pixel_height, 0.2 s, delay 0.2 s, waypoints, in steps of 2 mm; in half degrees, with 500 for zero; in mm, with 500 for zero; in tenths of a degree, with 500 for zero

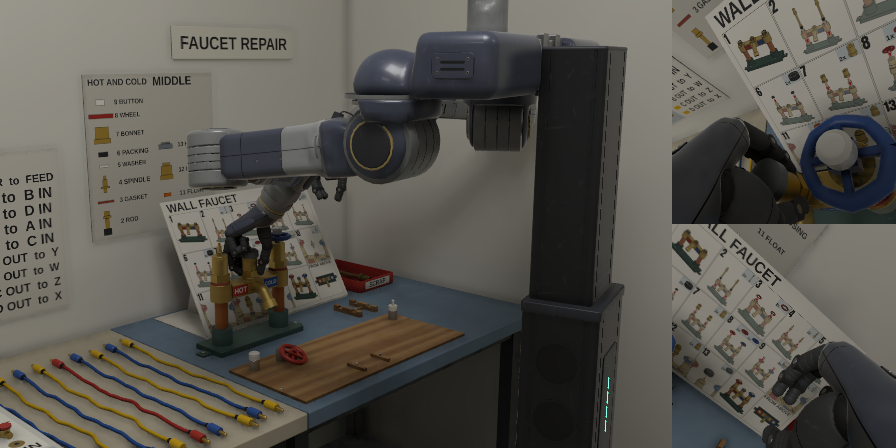R -14 288 1710, 0 100 0, -78 0 62, 28, tips 15 25 124, 23 68 125, 6 68 125, -10 40 66, -21 39 59. L -173 410 1544, 1 100 0, 94 0 -35, 21, tips 20 -27 124, 22 -64 126, 4 -63 125, -10 -43 56, -22 -42 50. Base. Camera 1380, 0 20 98, 100 0 0

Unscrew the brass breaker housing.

R329193546501500500499t500500500i500500500r500500499l500500499 L249268484499427500486t496471489i499517494m501513494r500500500l500500500
